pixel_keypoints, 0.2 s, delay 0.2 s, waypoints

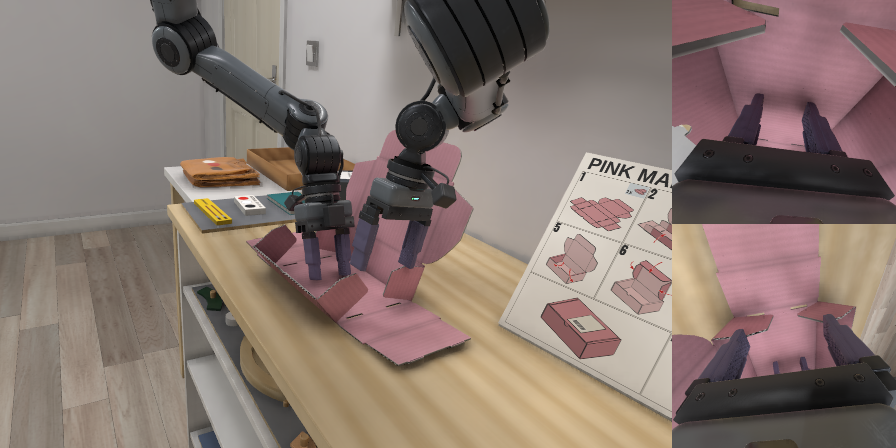R 75 55 772, -24 93 26, -77 -2 -63, 93. L -11 84 893, 11 99 -1, 85 -9 51, 50. Base. Camera 402, 6 -94 -34

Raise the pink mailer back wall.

R561456495564566495510568490 L485477503508572503473580500 B500500500
